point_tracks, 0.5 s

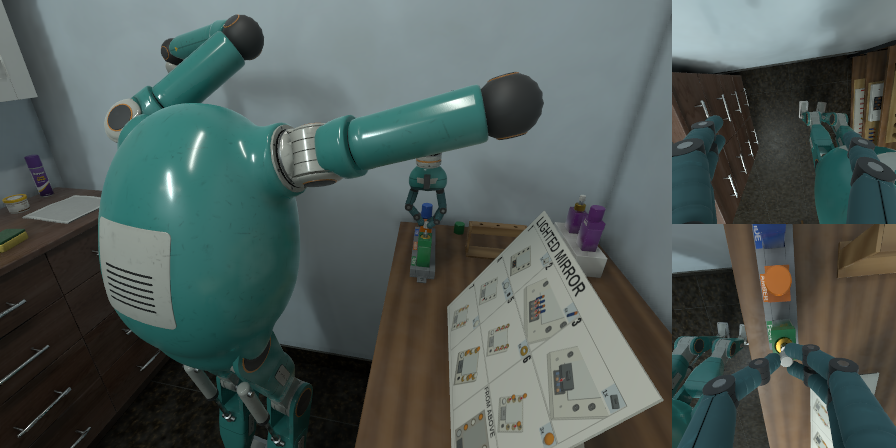R 231 -8 922, 6 91 41, 96 6 -28, 4, tips 0 -12 144, 12 9 146, -12 10 146. L -444 -272 1111, 3 89 45, 90 17 -39, 126, tips 0 75 145, 12 -74 147, -12 -74 147. Base. Camera 559, -3 -90 -45
0: (427.0, 174.9, 0.873)
1: (420.1, 219.7, 0.925)
2: (429.8, 220.3, 0.919)
3: (0.000, -0.012, 0.144)
4: (0.012, 0.009, 0.146)
5: (-0.012, 0.010, 0.146)
10: (183.1, 94.4, 1.058)
11: (209.7, 136.9, 1.082)
12: (174.5, 133.6, 1.140)
13: (0.000, 0.075, 0.145)
14: (0.012, -0.074, 0.147)
15: (-0.012, -0.074, 0.147)
base: (0.000, 0.000, 0.000)

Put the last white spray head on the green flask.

0: (426.6, 177.8, 0.877)
1: (420.6, 222.3, 0.929)
2: (428.6, 222.8, 0.923)
3: (0.000, -0.006, 0.142)
4: (0.012, 0.005, 0.145)
5: (-0.012, 0.005, 0.144)
